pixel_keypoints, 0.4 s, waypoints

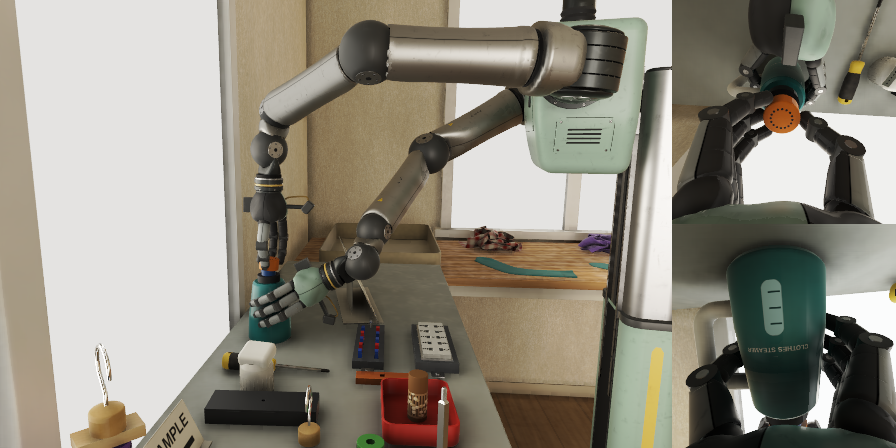R -152 179 1095, -88 43 19, -13 17 -98, 72, tips 0 -47 145, 23 46 146, 0 42 147, -23 35 146. L -146 75 1076, -3 98 17, -11 17 -98, 36, tips 0 25 145, 23 -21 145, 0 -29 147, -23 -20 146. Base. Camera 436, 0 -99 -17

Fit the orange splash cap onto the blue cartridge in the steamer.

R478588500434612494425630507t500541490i500472496m500474495r500484497 L432473501429559507434552495t500498500i500501500m500503500r500500500 B500500500
